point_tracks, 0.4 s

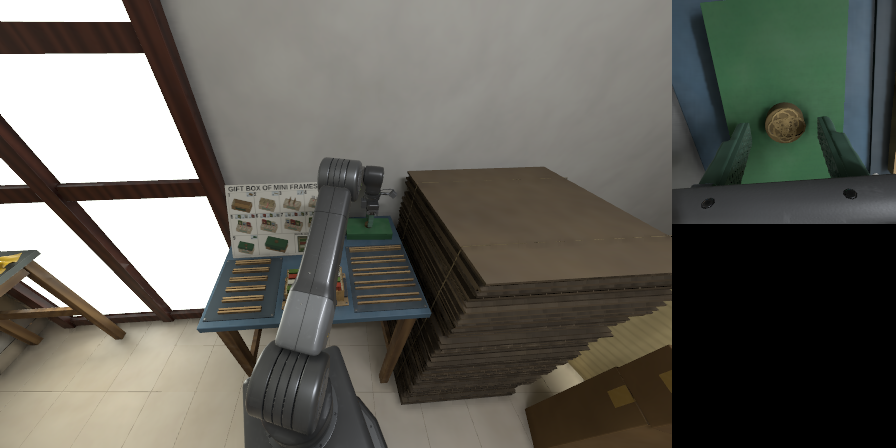R 153 -18 1031, 0 77 64, 1 64 -77, 56. Base. Camera 1530, 0 -77 -63
0: (370.9, 197.1, 0.954)
1: (367.2, 214.1, 1.060)
2: (369.3, 224.4, 1.001)
base: (0.000, 0.000, 0.000)

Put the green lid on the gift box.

0: (370.4, 201.1, 0.967)
1: (366.7, 217.5, 1.073)
2: (368.8, 227.9, 1.014)
